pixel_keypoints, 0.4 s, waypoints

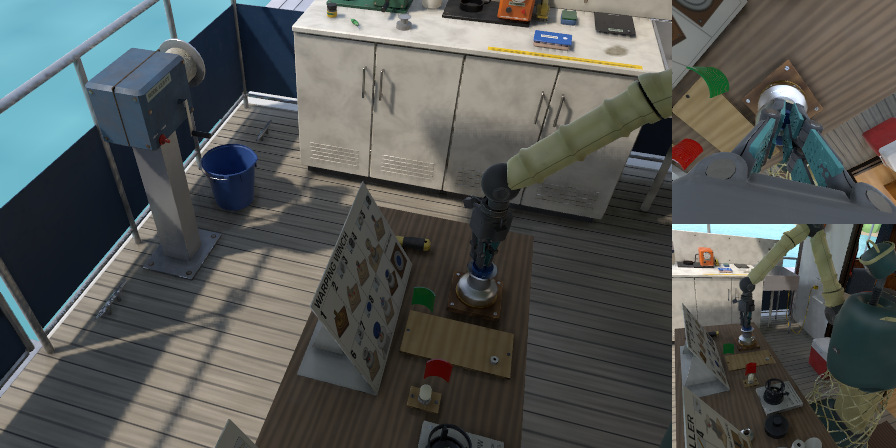R 361 80 1386, -2 74 67, 95 -20 24, 9. Camera 1960, 0 -74 -68

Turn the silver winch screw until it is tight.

R659494497645544503653549493
